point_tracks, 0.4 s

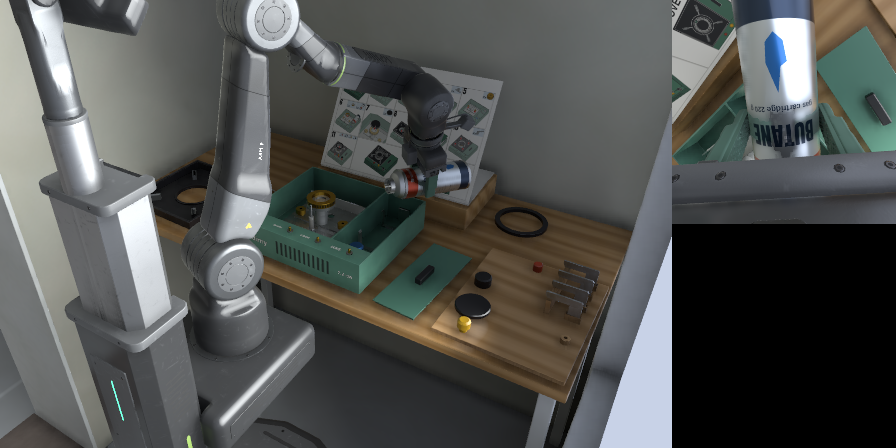R 187 -96 1316, 6 60 79, 34 73 -59, 65. Base. Camera 829, -1 -84 -55
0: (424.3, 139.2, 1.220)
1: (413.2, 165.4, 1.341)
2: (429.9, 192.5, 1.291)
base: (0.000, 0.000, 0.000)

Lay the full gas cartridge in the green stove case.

0: (381.4, 147.0, 1.261)
1: (366.0, 189.3, 1.352)
2: (394.4, 200.4, 1.315)
